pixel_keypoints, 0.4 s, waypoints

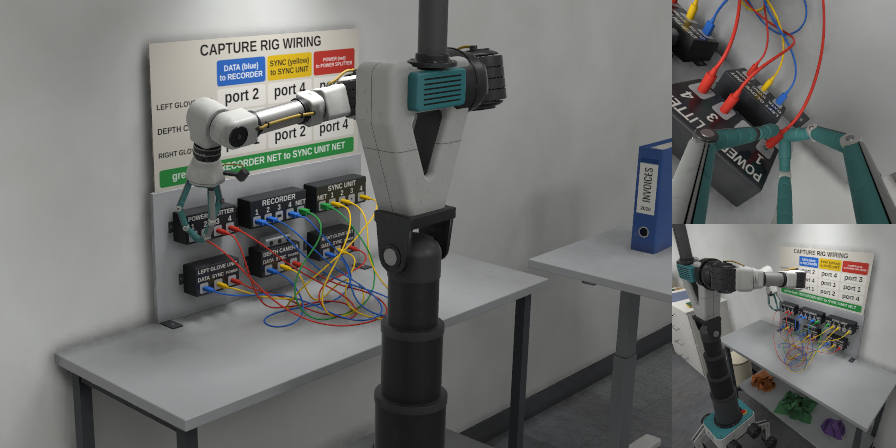R -302 32 2311, -12 87 48, -53 35 -77, 4, tips 0 -13 198, 3 4 196, -6 4 197. Base. Camera 843, 1 -97 -26

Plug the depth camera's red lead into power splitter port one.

R372453498373512507356527495t500530487i471481482m532478480 B500500500
